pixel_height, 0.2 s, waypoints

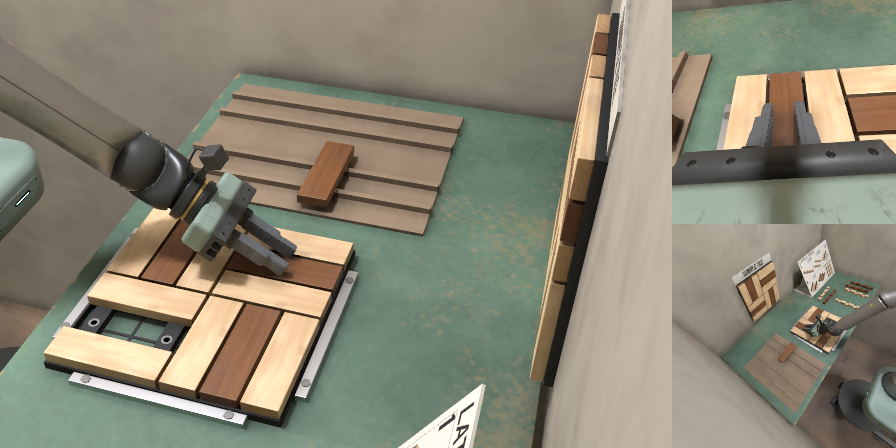R -76 724 811, 81 53 -23, -27 0 -96, 24. Camera 765, 0 64 77, 100 1 0

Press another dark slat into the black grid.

R278242062500496502536
